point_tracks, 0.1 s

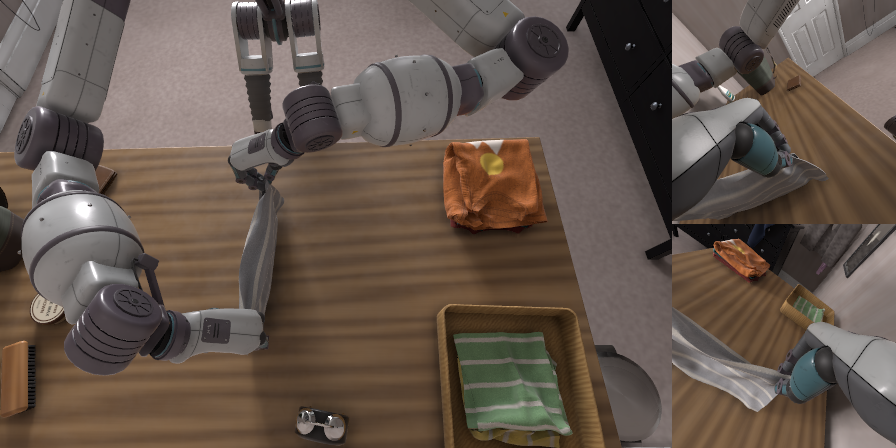R -164 203 672, -4 41 91, 100 2 3, 0, tips 22 44 154, 30 60 154, 7 58 153. L -158 -98 808, -2 40 92, 100 0 2, 0, tips 23 -50 153, 27 -69 153, 7 -61 155. Base. Camera 1641, -6 -41 -91
0: (229.4, 324.3, 0.563)
1: (238.7, 335.1, 0.672)
2: (249.8, 335.2, 0.672)
3: (0.022, 0.044, 0.154)
4: (0.030, 0.060, 0.154)
5: (0.007, 0.058, 0.153)
10: (252.0, 145.0, 0.698)
11: (266.9, 177.7, 0.808)
12: (257.6, 177.7, 0.807)
13: (0.023, -0.050, 0.153)
14: (0.027, -0.069, 0.153)
15: (0.007, -0.061, 0.155)
base: (0.000, 0.000, 0.000)

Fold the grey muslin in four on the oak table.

0: (247.9, 325.9, 0.575)
1: (251.5, 336.2, 0.684)
2: (262.4, 336.4, 0.685)
3: (0.026, 0.083, 0.136)
4: (0.028, 0.036, 0.142)
5: (0.007, 0.048, 0.148)
10: (267.4, 149.3, 0.710)
11: (277.4, 180.9, 0.821)
12: (268.3, 180.7, 0.819)
13: (0.027, -0.083, 0.137)
14: (0.029, -0.049, 0.144)
15: (0.007, -0.048, 0.147)
